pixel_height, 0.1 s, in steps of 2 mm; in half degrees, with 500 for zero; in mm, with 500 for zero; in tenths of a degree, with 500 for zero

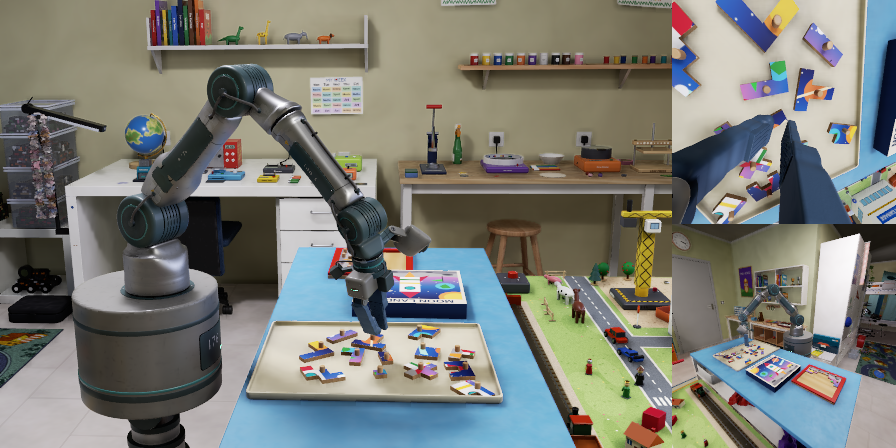R 83 592 1522, 15 96 24, 54 -28 79, 15. Base. Camera 1475, 0 24 97, 100 1 0

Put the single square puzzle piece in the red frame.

R379338436499507500500
